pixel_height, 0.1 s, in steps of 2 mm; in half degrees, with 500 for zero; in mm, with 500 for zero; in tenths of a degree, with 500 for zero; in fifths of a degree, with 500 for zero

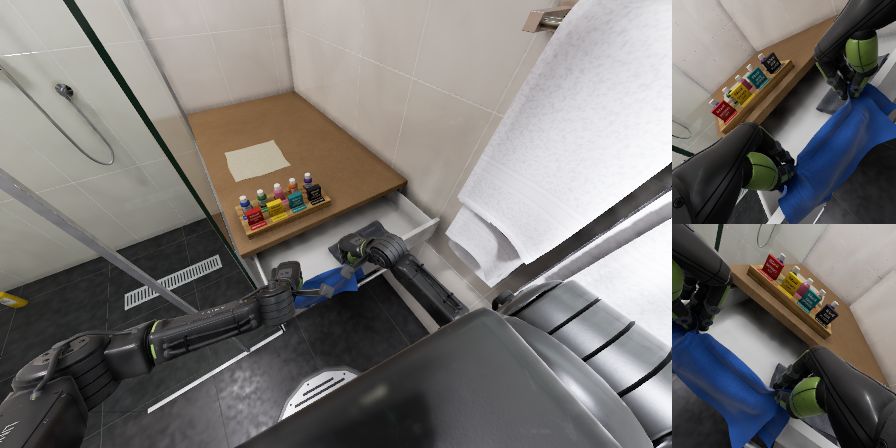R 34 619 367, -7 100 4, -57 -8 81, 0, tips 15 40 124, 22 52 126, 4 50 125, -13 47 122, -27 49 109. L -111 620 288, 3 99 11, 15 10 -98, 0, tips 15 -41 125, 22 -53 126, 2 -50 126, -13 -47 121, -28 -49 109. Base. Head -25 50. Camera 1438, 0 77 64, 100 0 0

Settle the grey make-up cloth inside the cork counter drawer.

R342257406499501499500t505532483i497479490m501491495r500500500l500500500 L294279406498501500500t505465482i497524489m503510495r500500500l500499500 B500500500 E499500
